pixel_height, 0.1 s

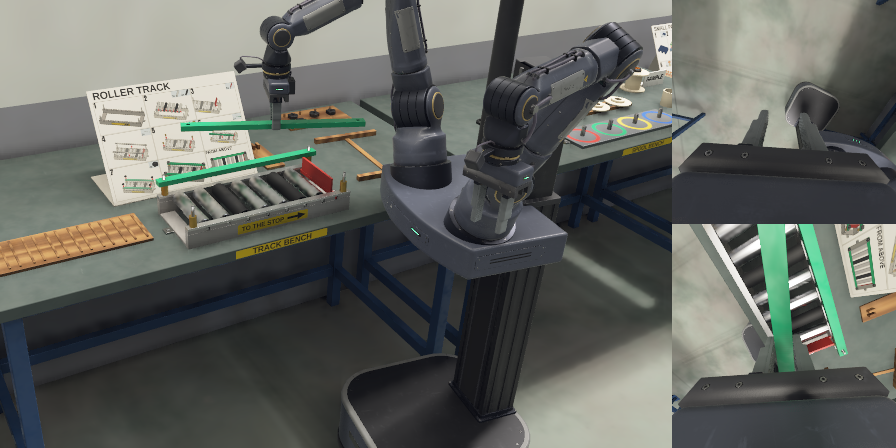R -107 730 1784, 0 100 0, -21 0 98, 23. L 310 649 1190, 0 100 0, -68 0 73, 43. Base. Camera 981, 3 49 87, 100 -6 0

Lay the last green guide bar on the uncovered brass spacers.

R273143209500484500491 L488219332500500500500 B500500500
